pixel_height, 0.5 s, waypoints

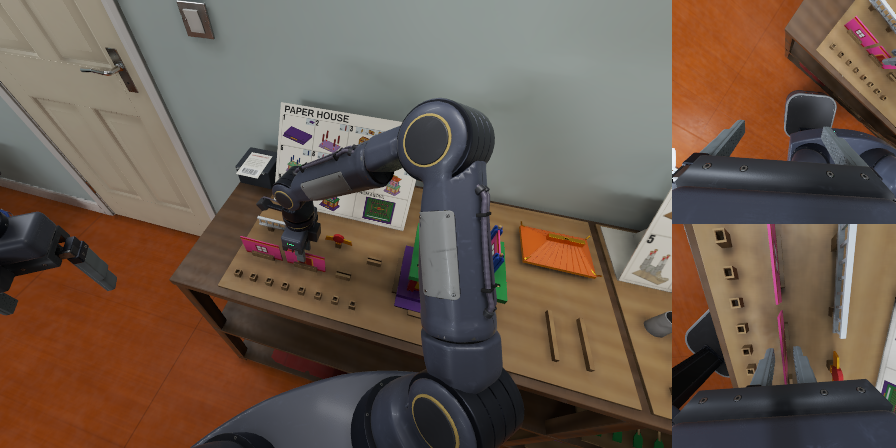R -81 643 430, 0 100 0, 29 1 96, 26. L -367 366 181, 0 100 0, 96 0 29, 110. Base. Camera 728, 0 78 63, 100 0 0

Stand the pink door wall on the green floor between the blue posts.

R304255065500500500474 L056291362
